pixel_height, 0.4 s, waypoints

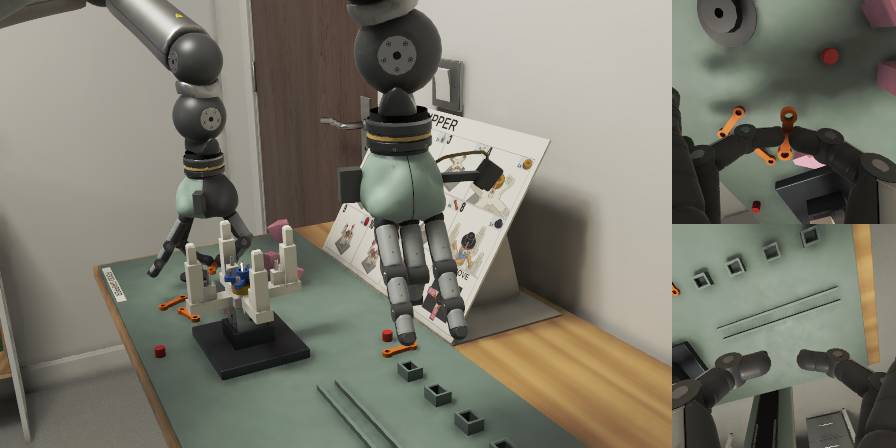R 53 297 656, 1 100 0, 18 0 -98, 20, tips 0 -20 129, 23 101 131, 0 18 130, -23 102 129. L -204 416 1051, 0 100 1, 100 1 -8, 2, tips 0 13 129, 23 -89 140, 0 -7 130, -23 -88 141. Base. Camera 479, -1 32 95, 100 4 0

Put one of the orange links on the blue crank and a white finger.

R401294182500500500499t500500500i500502499m500500500r500500500 L214217153500499500498t500494497i500504502m500508496r500499498 B500500500
